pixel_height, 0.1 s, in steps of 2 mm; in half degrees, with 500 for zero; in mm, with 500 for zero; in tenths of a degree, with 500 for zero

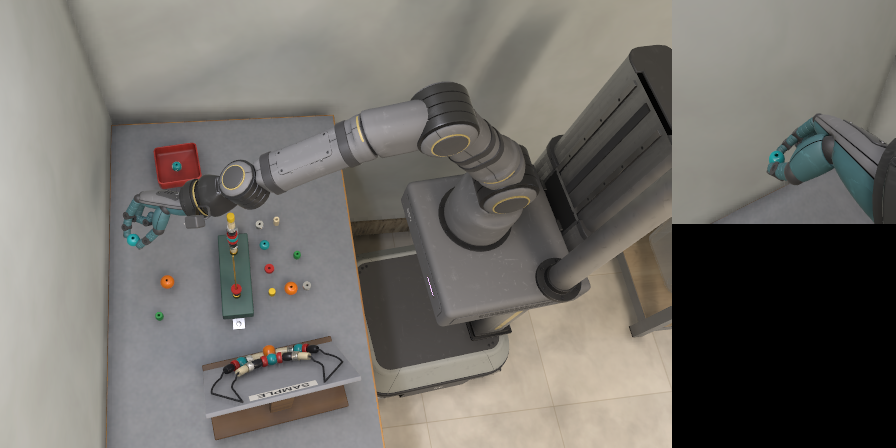R -221 969 407, -48 68 -56, -79 -4 61, 7, tips 12 26 105, 13 53 105, 6 38 53. Base. Camera 1959, 10 90 42, 99 -11 0

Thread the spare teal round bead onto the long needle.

R150243504497521500493t501510497i501491497m500500500 B500500500
